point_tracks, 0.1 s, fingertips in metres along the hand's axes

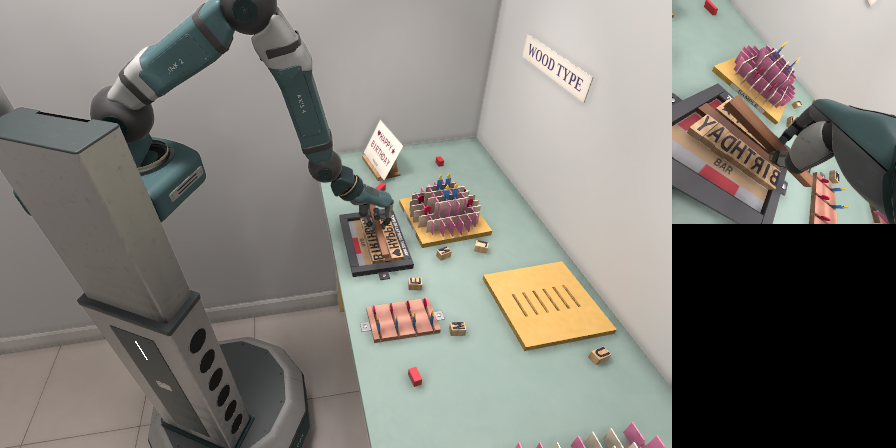R 108 5 1096, 11 78 61, 99 -15 2, 4, tips 15 33 124, 16 60 124, 7 45 63. Base. Camera 824, -5 -75 -66
0: (374.6, 185.8, 1.023)
1: (372.3, 225.6, 1.096)
2: (381.4, 224.2, 1.097)
3 thumb: (0.015, 0.033, 0.124)
4 index: (0.016, 0.060, 0.124)
5 middle: (0.007, 0.045, 0.063)
base: (0.000, 0.000, 0.000)

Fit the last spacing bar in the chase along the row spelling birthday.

0: (357.3, 187.1, 1.050)
1: (356.5, 225.1, 1.125)
2: (364.0, 223.9, 1.126)
3 thumb: (0.017, 0.050, 0.118)
4 index: (0.018, 0.045, 0.119)
